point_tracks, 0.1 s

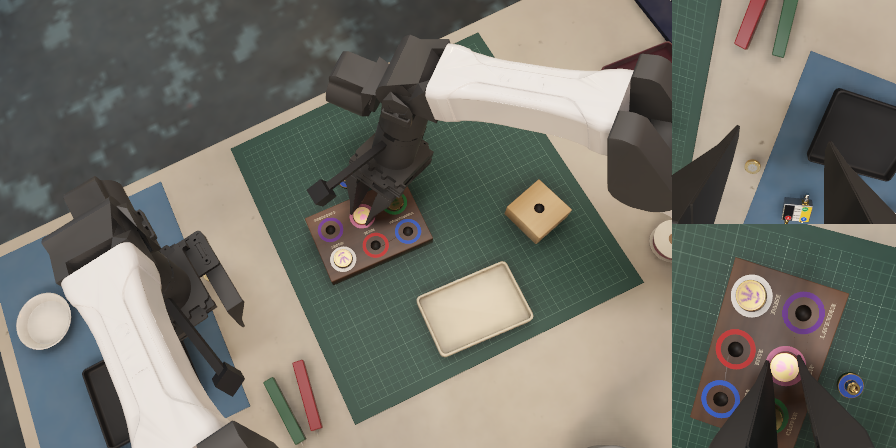R 36 -15 868, -12 55 83, -78 -57 26, 23. L -149 138 762, 15 35 92, -83 55 -8, 75. Camera 853, -11 -32 -94
0: (376.5, 155.7, 0.769)
1: (373.8, 220.9, 0.862)
2: (348.6, 203.0, 0.873)
10: (171.9, 316.3, 0.651)
11: (176.7, 360.5, 0.759)
12: (244.1, 316.0, 0.766)

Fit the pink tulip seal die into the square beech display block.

0: (377.5, 153.3, 0.760)
1: (372.4, 218.1, 0.855)
2: (349.2, 201.5, 0.865)
10: (172.0, 316.2, 0.651)
11: (176.8, 360.5, 0.759)
12: (244.1, 316.0, 0.766)
